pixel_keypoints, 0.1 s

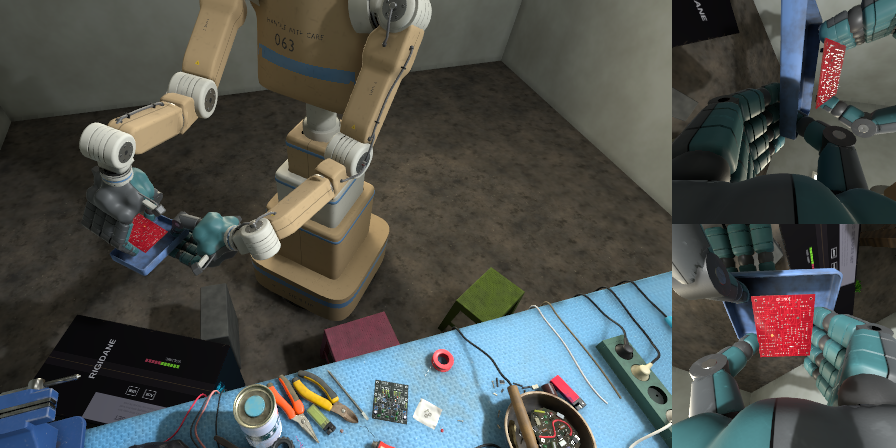R -492 6 990, -21 59 78, -49 63 -60, 68, tips 0 -48 180, 43 46 184, 14 46 184, -14 46 184, -43 46 184. L -398 32 1051, -86 -1 51, -34 -74 -58, 1, tips 0 17 179, 43 -10 183, 14 -10 183, -14 -10 183, -43 -10 183. Camera 914, 3 -65 -76

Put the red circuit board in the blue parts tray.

R293461506313493501291522510t500505500i500498500m500498500r500498500l500498500 L379519500345515502348519498t500495498i500504499m500504499r500503498l500503498
